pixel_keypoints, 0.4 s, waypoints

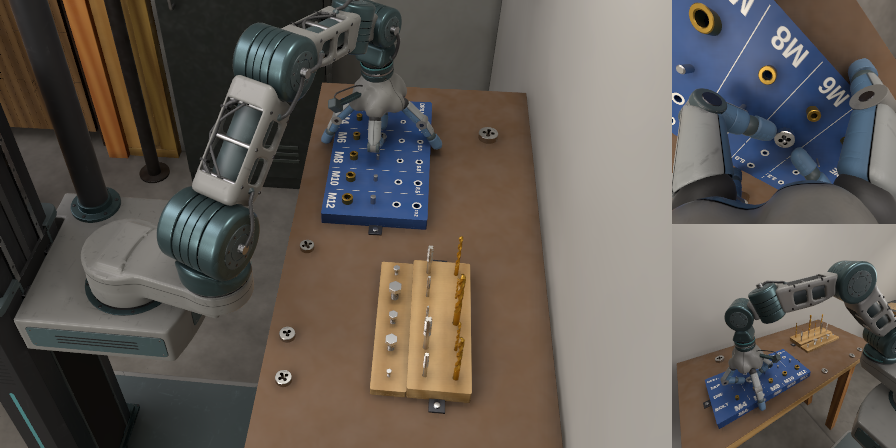R 87 -161 1509, 8 71 70, 18 -70 69, 30, tips 0 -25 128, 107 0 150, 0 25 127, -109 0 149. Base. Camera 980, -2 -70 -71

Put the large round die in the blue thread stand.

R535284467536377467541350471t500498500i514500490m500502501r488500492
